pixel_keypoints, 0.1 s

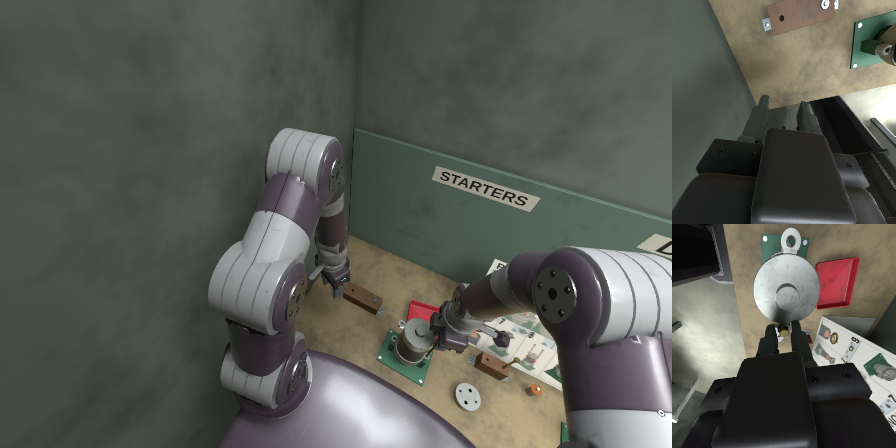R 260 290 681, 0 64 76, 27 -74 62, 22. L -10 179 782, 0 66 75, 58 61 -54, 42. Base. Camera 930, 0 -66 -75

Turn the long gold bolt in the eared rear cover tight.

R618645500602677510603665490 L495557500 B500500500
